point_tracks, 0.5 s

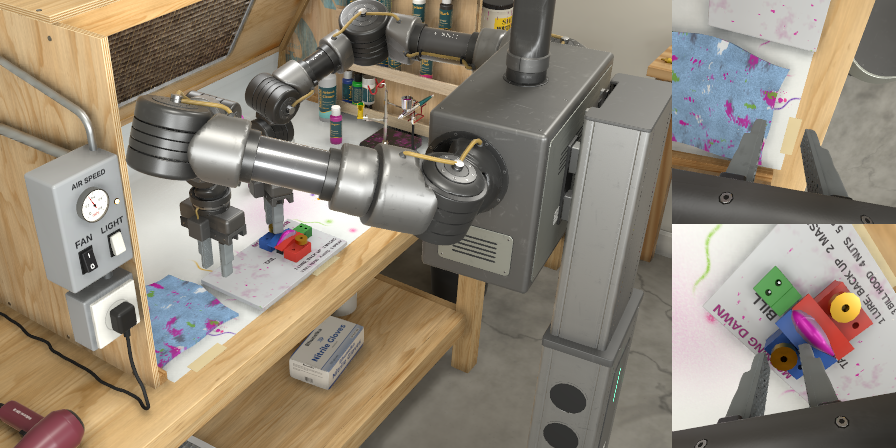R -128 -3 1813, 1 84 54, 43 48 -76, 30. L -210 72 1537, 1 84 54, 81 31 -49, 35. Base. Camera 1025, -1 -85 -53
0: (270.7, 171.2, 1.749)
1: (269.0, 216.0, 1.832)
2: (278.0, 227.5, 1.794)
10: (210.5, 205.6, 1.473)
11: (227.9, 268.9, 1.524)
12: (204.6, 258.6, 1.551)
base: (0.000, 0.000, 0.000)

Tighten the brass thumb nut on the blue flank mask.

0: (270.8, 168.6, 1.746)
1: (261.3, 220.0, 1.808)
2: (285.4, 218.5, 1.812)
10: (210.6, 205.6, 1.473)
11: (228.0, 268.9, 1.524)
12: (204.6, 258.5, 1.551)
